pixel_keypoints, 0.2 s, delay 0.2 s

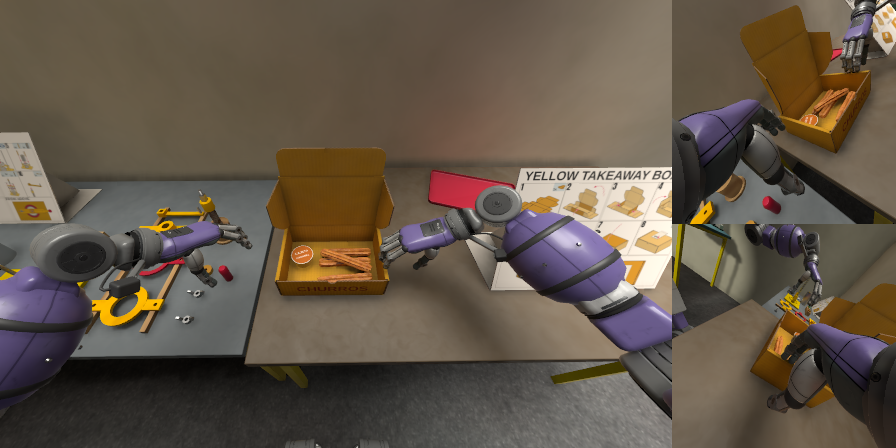R 156 94 528, -20 65 74, -98 -12 -16, 62, tips 15 9 124, 20 85 126, 4 86 125, -12 85 122. L -228 81 479, 24 60 76, -52 74 -42, 85, tips 15 3 124, 21 -97 125, 4 -97 126, -12 -97 122. Base. Head -1 48. Camera 1321, 0 -66 -75

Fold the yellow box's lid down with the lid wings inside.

R588515516579564510549560516t500500500i501500500m499497502r500500500 L369485589395563565418509571t500499500i500500500m500500500r500500500
